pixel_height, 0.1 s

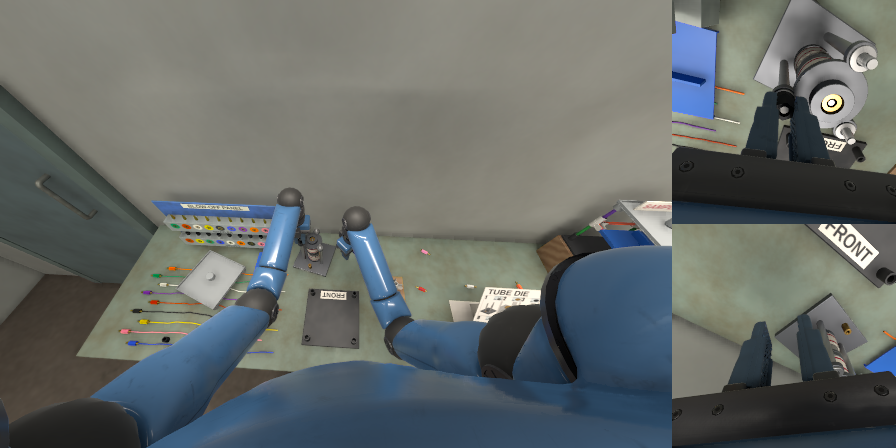R 48 714 395, -4 100 9, -75 3 -66, 28. L -138 730 461, 0 100 0, 100 0 2, 16. Base. Camera 901, 0 81 59, 100 0 0

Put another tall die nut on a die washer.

R348252187 L299238172500500500515 B500500500
